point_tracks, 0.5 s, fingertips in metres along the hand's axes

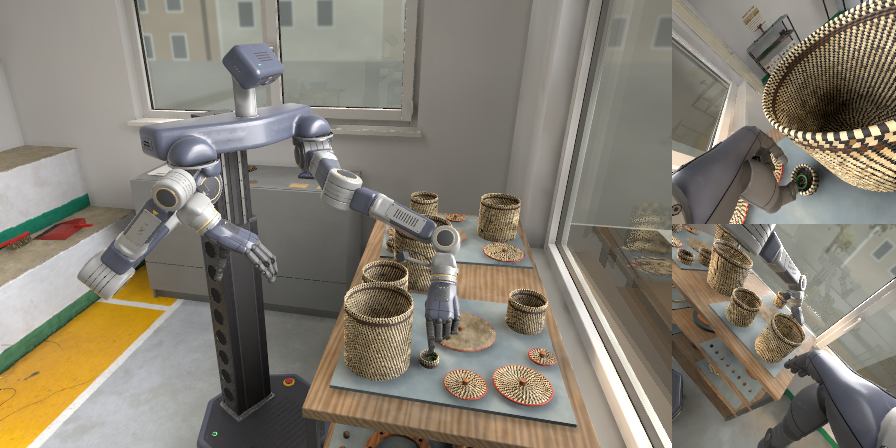R -199 110 1005, 4 92 39, 100 -5 2, 96, tips 15 -12 123, 21 106 124, 4 106 125, -13 107 122, -28 104 102. L 226 274 1078, 0 93 36, 22 -35 91, 16, tips 15 -25 124, 15 -69 126, 7 -44 74, -10 -41 65, -21 -39 59. Base. Camera 752, -1 -92 -39
0: (237.3, 223.0, 0.958)
1: (217.7, 274.7, 1.004)
2: (270.6, 271.8, 1.006)
3 thumb: (0.015, -0.012, 0.123)
4 index: (0.021, 0.106, 0.124)
5 middle: (0.004, 0.106, 0.125)
6 ring: (-0.013, 0.107, 0.122)
7 little: (-0.028, 0.104, 0.102)
10: (434.9, 294.7, 1.035)
11: (431.3, 335.1, 1.094)
12: (430.8, 344.0, 1.062)
13 thumb: (0.015, -0.025, 0.124)
14 index: (0.015, -0.069, 0.126)
15 middle: (0.007, -0.044, 0.074)
16 ring: (-0.010, -0.041, 0.065)
17 little: (-0.021, -0.039, 0.059)
base: (0.000, 0.000, 0.000)

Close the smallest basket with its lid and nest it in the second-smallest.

0: (237.2, 223.0, 0.958)
1: (217.6, 274.7, 1.004)
2: (270.5, 271.8, 1.006)
10: (437.2, 265.0, 1.010)
11: (432.4, 307.9, 1.069)
12: (434.6, 316.2, 1.036)
13 thumb: (0.015, -0.026, 0.124)
14 index: (0.015, -0.068, 0.126)
15 middle: (0.007, -0.044, 0.075)
17 little: (-0.021, -0.039, 0.058)
